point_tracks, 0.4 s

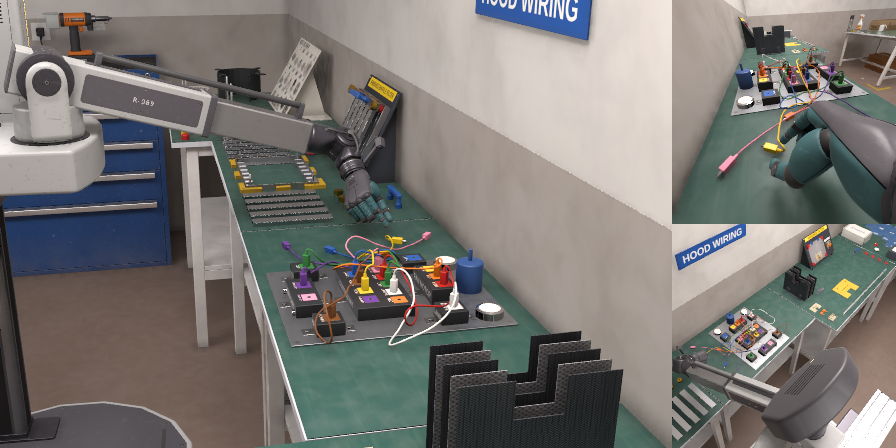R 117 -10 1963, 62 78 7, -29 31 -90, 11, tips 15 27 121, 15 68 123, 6 37 87, -9 31 78, -19 32 71. Base. Camera 678, 0 -95 -33
0: (353.5, 178.4, 1.955)
1: (386.8, 216.8, 1.977)
2: (383.7, 220.9, 1.949)
3: (0.015, 0.027, 0.121)
4: (0.015, 0.068, 0.123)
5: (0.006, 0.037, 0.087)
6: (-0.009, 0.031, 0.078)
7: (-0.019, 0.032, 0.071)
base: (0.000, 0.000, 0.000)

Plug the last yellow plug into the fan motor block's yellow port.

0: (357.1, 182.1, 1.948)
1: (390.4, 220.8, 1.970)
2: (387.5, 224.7, 1.944)
3: (0.015, 0.030, 0.121)
4: (0.015, 0.067, 0.123)
6: (-0.009, 0.032, 0.078)
7: (-0.018, 0.032, 0.071)
